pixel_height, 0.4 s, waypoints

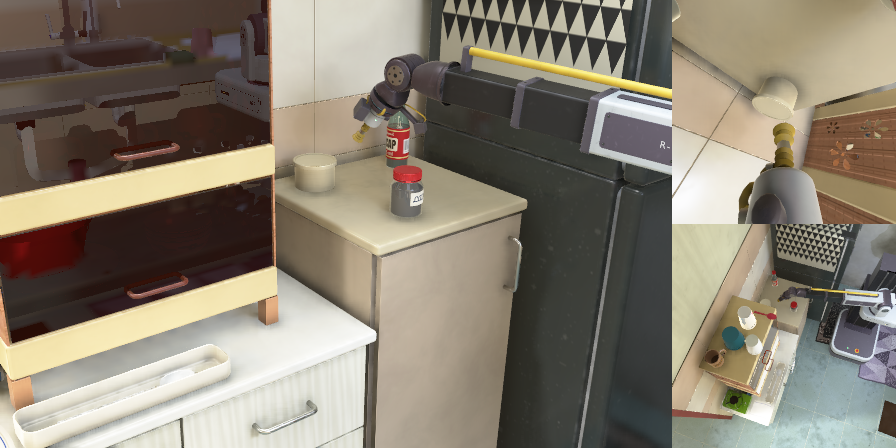R 51 487 1637, -46 80 37, -1 41 -91, 40. Camera 622, 0 39 92, 100 -1 0

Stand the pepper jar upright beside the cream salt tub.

R394145137467500459500
